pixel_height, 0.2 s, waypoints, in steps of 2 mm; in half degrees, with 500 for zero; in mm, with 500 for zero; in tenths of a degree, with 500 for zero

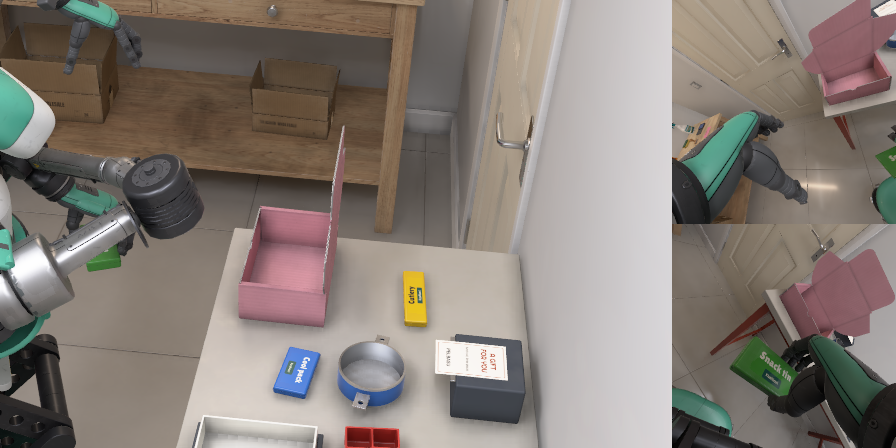R -347 1118 1373, 6 98 -18, 94 0 33, 53, tips 15 12 124, 21 80 126, 4 80 125, -13 79 121, -28 76 109. L -364 875 1582, 0 100 0, -94 0 -33, 96, tips 15 12 123, 21 -106 124, 4 -106 125, -13 -107 122, -28 -104 102. Base. Camera 2095, 3 61 79, 100 -6 0

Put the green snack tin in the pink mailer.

R104245489500501500486t500519497i500490499m500494499r500497500l500500500 L102063610
